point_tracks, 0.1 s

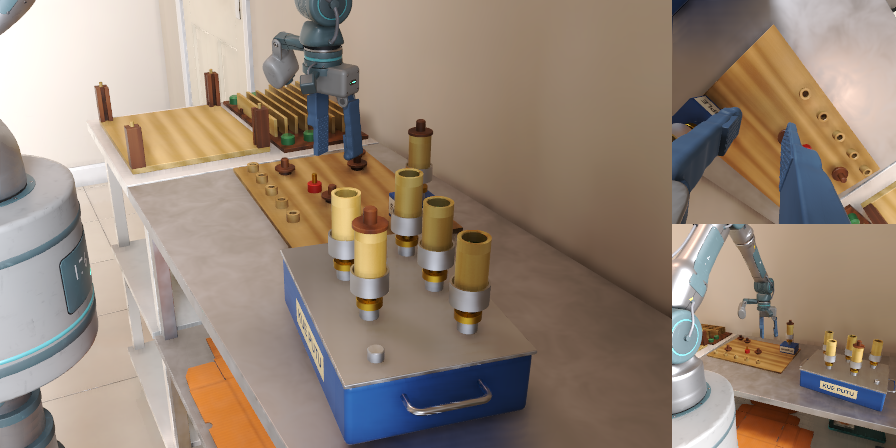R -21 -133 1295, 0 90 44, -81 -26 52, 52. Base. Camera 572, -1 -90 -43
0: (322.4, 78.2, 1.242)
1: (339.6, 150.6, 1.276)
2: (306.3, 142.1, 1.314)
base: (0.000, 0.000, 0.000)

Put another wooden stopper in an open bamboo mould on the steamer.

0: (320.0, 86.3, 1.304)
1: (337.7, 154.9, 1.338)
2: (305.4, 147.4, 1.375)
